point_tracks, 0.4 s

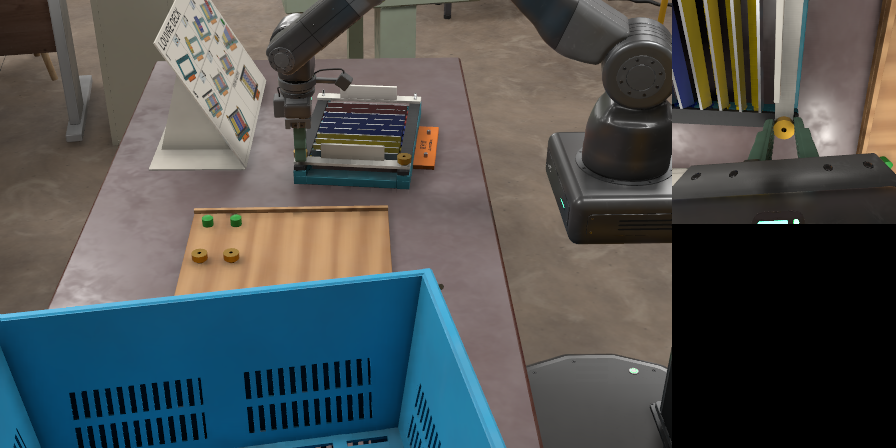R -67 -138 1919, 3 85 52, 0 52 -85, 24. Base. Camera 951, -2 -85 -53
0: (296.8, 91.5, 1.856)
1: (300.1, 144.6, 1.938)
2: (299.5, 155.5, 1.900)
base: (0.000, 0.000, 0.000)

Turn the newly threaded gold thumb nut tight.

0: (296.9, 92.2, 1.856)
1: (299.9, 143.3, 1.944)
2: (299.7, 157.9, 1.894)
